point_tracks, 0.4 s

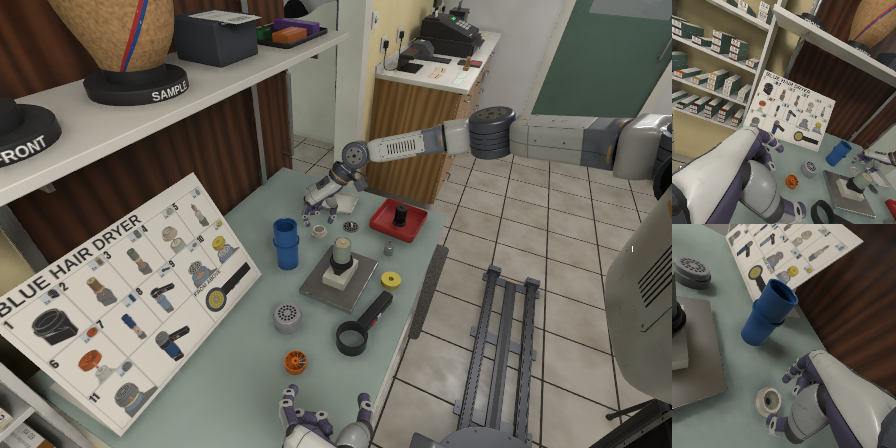R -48 -8 1004, -3 76 64, -97 13 -20, 32, tips 15 15 124, 15 79 125, 6 44 75, -10 40 66, -22 39 60. L -11 221 446, 7 -17 98, 99 9 -6, 52, tips 15 -1 124, 15 -92 125, 6 -43 75, -10 -40 66, -22 -39 59. Base. Camera 688, 3 -77 -64
0: (318.0, 185.2, 0.927)
1: (326.9, 219.1, 1.009)
2: (309.2, 221.5, 0.999)
3: (0.015, 0.015, 0.124)
4: (0.015, 0.079, 0.125)
5: (0.006, 0.044, 0.075)
6: (-0.010, 0.040, 0.066)
7: (-0.022, 0.039, 0.060)
10: (313.6, 481.2, 0.328)
11: (354.5, 400.1, 0.444)
12: (298.5, 393.4, 0.448)
13: (0.015, -0.001, 0.124)
14: (0.015, -0.092, 0.125)
15: (0.006, -0.043, 0.075)
16: (-0.010, -0.040, 0.066)
17: (-0.022, -0.039, 0.059)
base: (0.000, 0.000, 0.000)

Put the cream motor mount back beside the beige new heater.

0: (318.2, 192.3, 0.940)
1: (326.9, 225.1, 1.022)
2: (309.4, 227.6, 1.012)
10: (313.7, 481.1, 0.328)
11: (354.8, 400.1, 0.444)
12: (298.3, 393.3, 0.448)
15: (0.006, -0.043, 0.074)
16: (-0.010, -0.041, 0.065)
17: (-0.021, -0.039, 0.060)
